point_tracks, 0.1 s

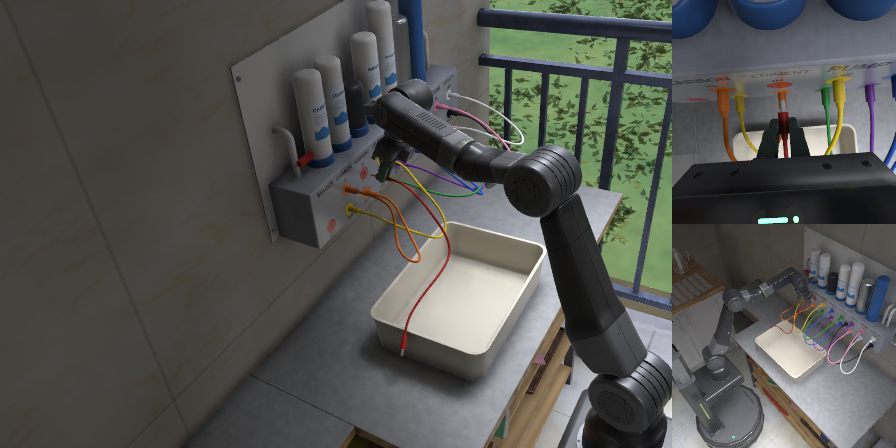R 113 -118 1529, -20 64 74, 56 -55 63, 12. Base. Camera 1992, -13 -80 -58
0: (396.4, 135.7, 1.440)
1: (379.3, 176.8, 1.519)
2: (386.3, 170.0, 1.539)
base: (0.000, 0.000, 0.000)

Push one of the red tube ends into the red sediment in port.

0: (396.5, 135.5, 1.439)
1: (380.6, 175.4, 1.522)
2: (384.9, 171.2, 1.534)
